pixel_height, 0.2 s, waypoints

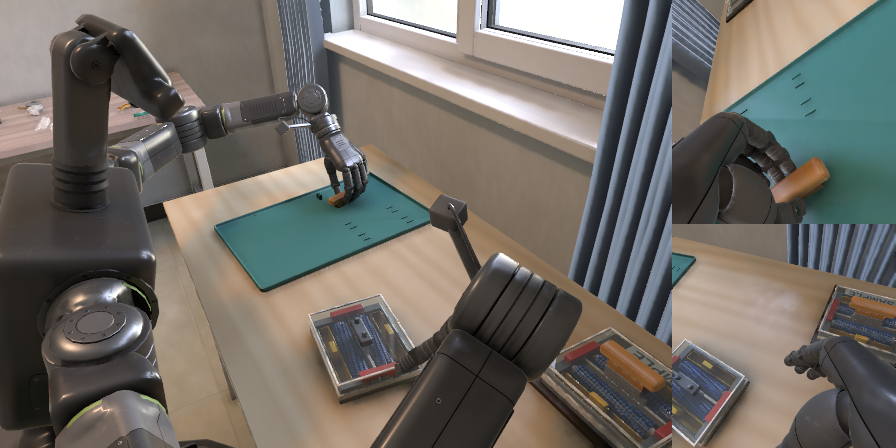R 83 435 414, -51 78 36, 80 28 52, 96, tips 15 -12 123, 21 106 124, 4 106 125, -13 107 122, -28 104 102. L -33 571 1043, 1 100 0, -61 0 79, 21, tips 15 -26 125, 21 -62 125, 4 -60 126, -13 -62 122, -28 -56 109. Base. Camera 600, -5 53 85, 100 9 0

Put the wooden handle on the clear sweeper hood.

R444349165 L343189040500500500484t500493498i500502499m500501499r500500500l500498500 B500500500
